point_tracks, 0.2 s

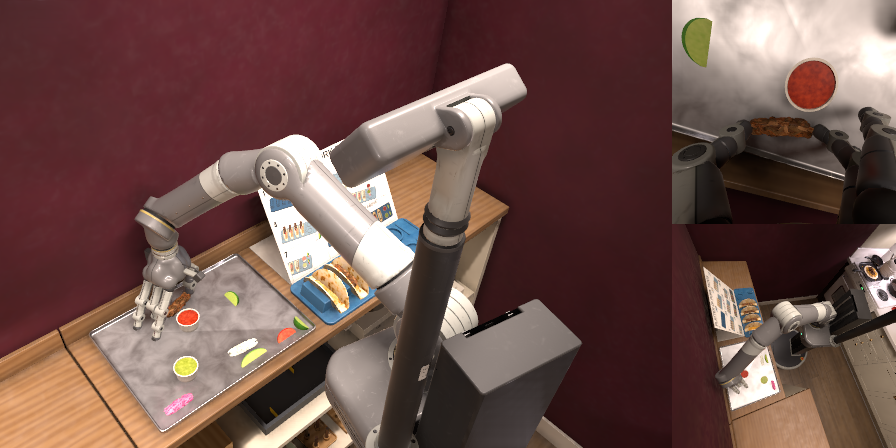R -407 196 1509, -5 75 66, -48 56 -68, 81, tips 0 -55 176, 30 104 172, 0 50 178, -30 102 173. Base. Camera 2083, 5 -74 -67
0: (167.7, 267.4, 1.430)
1: (187.1, 288.1, 1.543)
2: (160.4, 314.0, 1.475)
3: (0.000, -0.055, 0.176)
4: (0.030, 0.104, 0.172)
5: (0.000, 0.050, 0.178)
6: (-0.030, 0.102, 0.173)
base: (0.000, 0.000, 0.000)

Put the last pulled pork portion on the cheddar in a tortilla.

0: (165.9, 258.3, 1.409)
1: (183.7, 281.8, 1.518)
2: (160.6, 303.9, 1.459)
3: (0.000, -0.050, 0.176)
4: (0.030, 0.102, 0.173)
5: (0.000, 0.043, 0.178)
6: (-0.030, 0.100, 0.174)
